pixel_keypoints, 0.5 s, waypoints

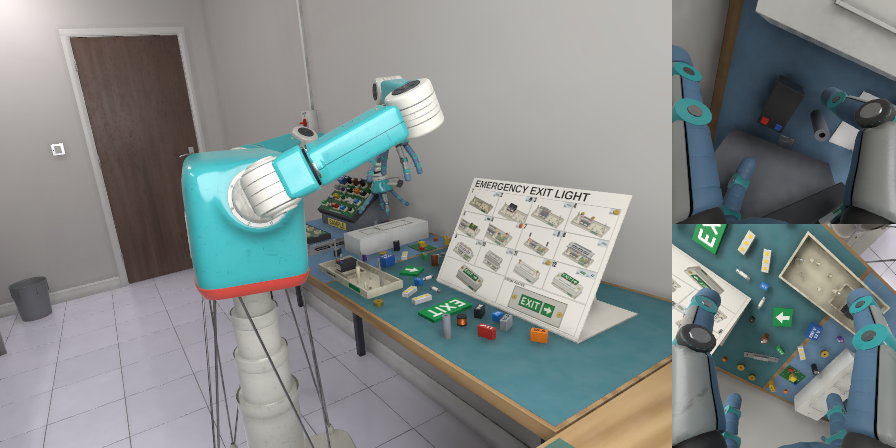R 156 -132 1183, 11 96 25, -31 -20 93, 126, tips 0 -73 123, 72 0 123, 0 72 123, -72 0 123. L 192 -54 1748, 18 94 28, 9 26 -96, 84, tips 0 49 123, 90 0 114, 0 -49 123, -96 0 109. Base. Camera 486, -11 -96 -25

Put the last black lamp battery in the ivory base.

R554356500 L545454509552502514548493504t500493500i506500494m500510500r500500500 B500500500
